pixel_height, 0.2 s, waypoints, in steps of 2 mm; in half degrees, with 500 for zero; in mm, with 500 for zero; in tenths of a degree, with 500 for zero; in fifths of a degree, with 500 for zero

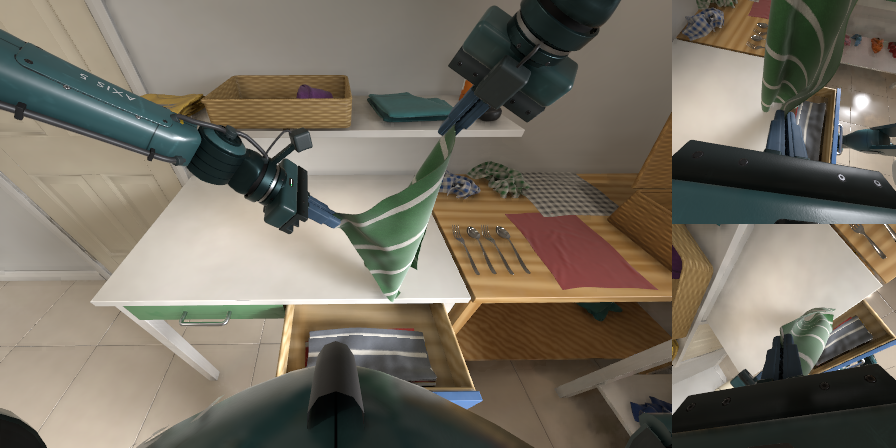R 167 134 348, -23 86 46, 81 42 -40, 2. L -7 288 322, 72 68 15, 8 13 -99, 2. Base. Head 0 43. Camera 1403, 0 68 73, 100 0 0

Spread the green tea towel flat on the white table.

R464148624489529502498 L321214569505496524498 B500500500 E501499
